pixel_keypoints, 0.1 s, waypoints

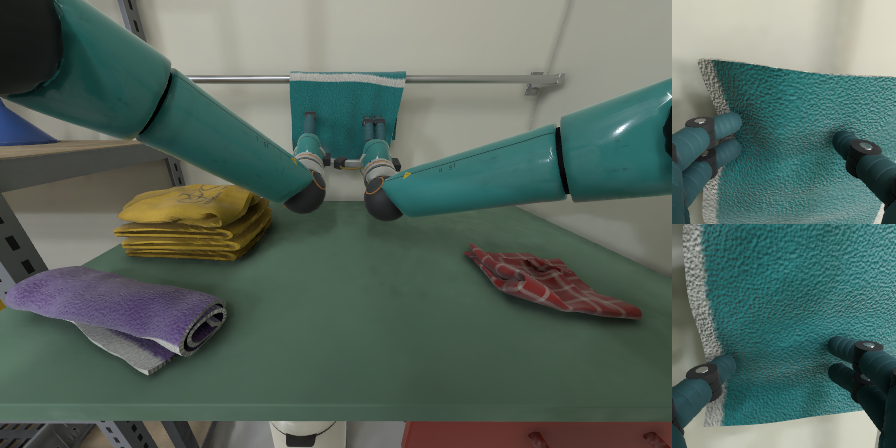R 78 -194 539, -1 -66 75, 0 -75 -66, 70, tips 0 -46 146, 12 40 147, -12 42 147. L -53 -203 538, 0 -65 76, -1 -76 -65, 69, tips 0 46 146, 12 -39 146, -12 -41 147. Base. Head 0 24. Camera 1073, 0 -91 -41

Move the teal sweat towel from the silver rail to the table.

R539409505530398498534349512t500506500i500495500m500495500 L473400505477343512478392498t500493500i500505500m500505500 B500500500 E500496
